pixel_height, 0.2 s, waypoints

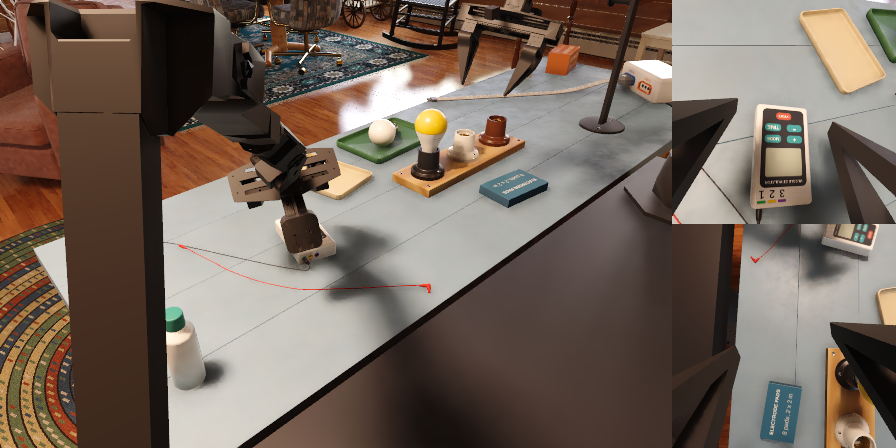R 221 255 768, -34 87 -35, -82 -10 56, 66. L -90 390 691, -10 69 71, 96 -12 25, 66. Camera 492, -2 55 84, 100 3 0

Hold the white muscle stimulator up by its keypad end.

R485082237 L289193079485480489500
